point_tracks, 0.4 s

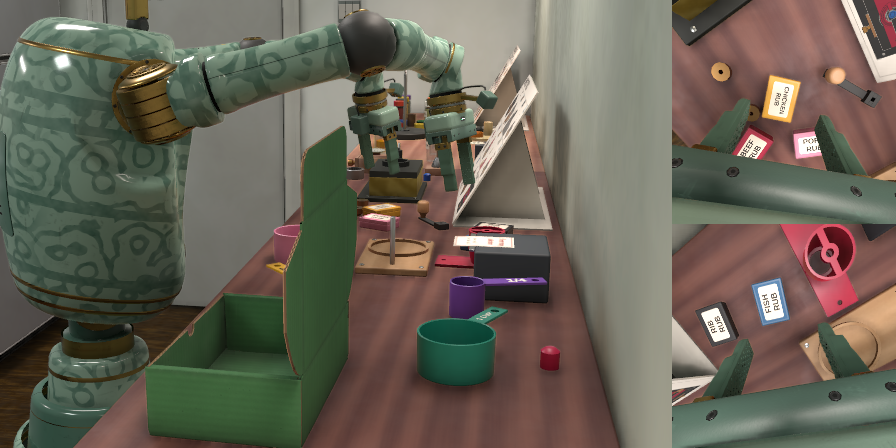R 217 -76 1648, 17 98 12, -50 19 -85, 70. L 91 -119 1893, 17 92 35, 58 19 -79, 70. Base. Camera 438, 0 -97 -24
0: (447.9, 112.1, 1.634)
1: (468.5, 176.1, 1.686)
2: (448.7, 183.8, 1.610)
10: (370.8, 106.6, 1.851)
11: (394.4, 167.1, 1.858)
12: (366.8, 160.8, 1.929)
base: (0.000, 0.000, 0.000)

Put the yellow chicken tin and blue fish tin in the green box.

0: (468.2, 123.6, 1.631)
1: (488.7, 187.1, 1.684)
2: (470.1, 195.6, 1.608)
10: (370.8, 106.6, 1.851)
11: (394.3, 167.1, 1.858)
12: (366.7, 160.8, 1.929)
